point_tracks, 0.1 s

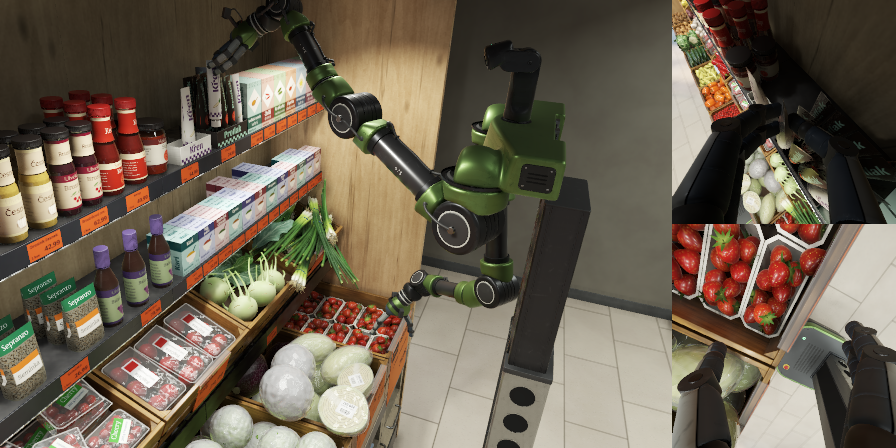R 208 399 1985, -14 86 48, 98 4 22, 126, tips 0 -75 146, 12 74 147, -12 74 147. L -313 -405 1371, -65 74 -15, -53 -30 79, 3, tips 0 11 146, 12 -9 147, -12 -9 147. Camera 1468, 5 -90 -43
0: (397.5, 304.9, 1.927)
1: (372.1, 330.4, 1.969)
2: (409.5, 330.3, 2.000)
3: (0.000, -0.075, 0.146)
4: (0.012, 0.074, 0.147)
5: (-0.012, 0.074, 0.147)
10: (244.8, 33.2, 1.389)
11: (211.7, 65.2, 1.380)
12: (214.7, 65.8, 1.362)
13: (0.000, 0.011, 0.146)
14: (0.012, -0.009, 0.147)
15: (-0.012, -0.009, 0.147)

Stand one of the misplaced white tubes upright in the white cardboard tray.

0: (397.3, 304.9, 1.927)
1: (372.0, 330.3, 1.969)
2: (409.4, 330.3, 2.001)
10: (244.9, 31.1, 1.386)
11: (211.8, 63.0, 1.378)
12: (214.4, 63.6, 1.362)
13: (0.000, 0.002, 0.142)
14: (0.012, -0.003, 0.144)
15: (-0.012, -0.001, 0.144)
